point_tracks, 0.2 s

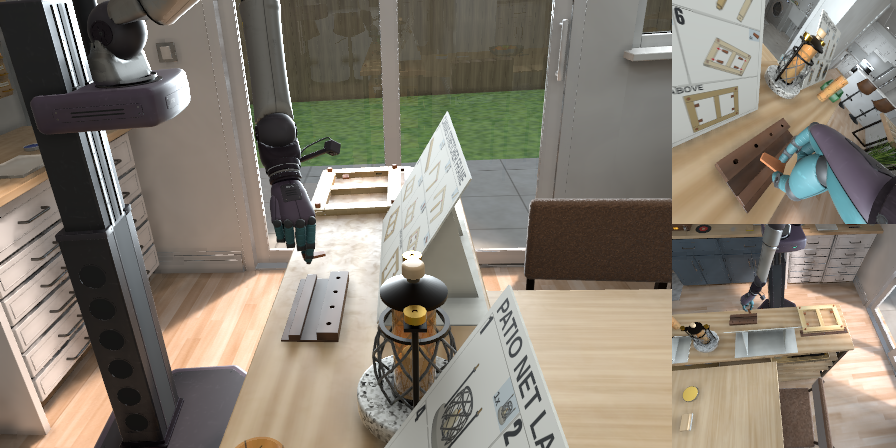R -55 55 997, 8 91 41, 25 38 -89, 5, tips 15 33 124, 16 61 125, 7 45 63, -10 42 56, -22 42 51. Base. Camera 552, -7 -90 -42
0: (298.8, 192.4, 0.948)
1: (304.1, 249.7, 1.009)
2: (306.8, 255.6, 0.986)
3: (0.015, 0.033, 0.124)
4: (0.016, 0.061, 0.125)
5: (0.007, 0.045, 0.063)
6: (-0.010, 0.042, 0.056)
7: (-0.022, 0.042, 0.051)
base: (0.000, 0.000, 0.000)

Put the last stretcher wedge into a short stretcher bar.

0: (310.5, 177.2, 1.008)
1: (314.9, 232.8, 1.066)
2: (318.9, 236.4, 1.049)
3: (0.016, 0.045, 0.121)
4: (0.017, 0.050, 0.121)
6: (-0.010, 0.042, 0.057)
7: (-0.021, 0.042, 0.051)
